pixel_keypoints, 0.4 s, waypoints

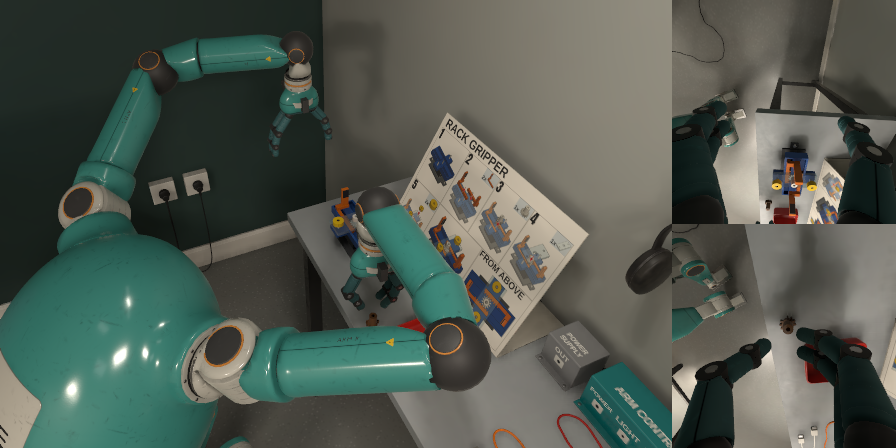R 69 147 1122, 0 74 67, 94 -22 25, 27, tips 0 -23 145, 12 22 146, -12 22 146. L -83 -197 1389, 0 74 67, 91 -29 31, 123, tips 0 71 146, 12 -70 146, -12 -70 146. Base. Camera 946, 0 -74 -68

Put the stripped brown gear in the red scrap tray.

R538574532526640530545631529t500500500i500499500m500500500 L462309500491366499438386501t500500500i500500500m500500500 B500500500
